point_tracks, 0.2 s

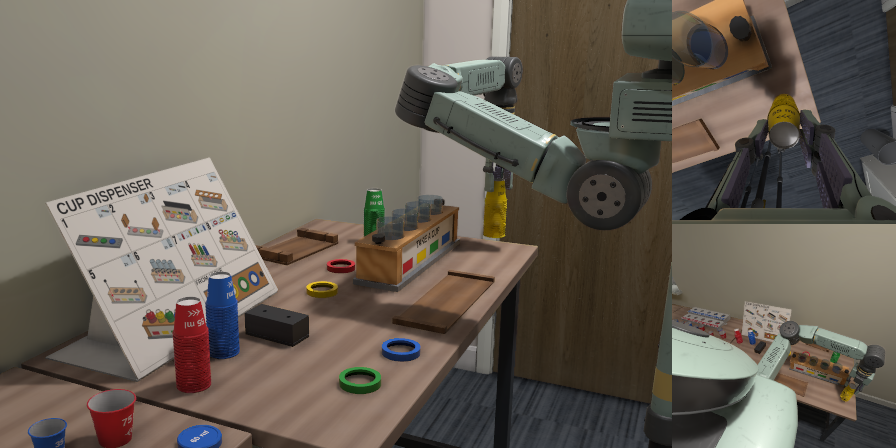R 366 -96 1653, 1 96 26, 74 -18 64, 40. Base. Camera 507, -1 -96 -26
0: (498.2, 128.5, 1.621)
1: (487.4, 182.9, 1.634)
2: (503.1, 179.2, 1.672)
base: (0.000, 0.000, 0.000)

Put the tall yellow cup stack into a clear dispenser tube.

0: (496.1, 101.8, 1.601)
1: (484.5, 156.9, 1.614)
2: (501.6, 154.2, 1.649)
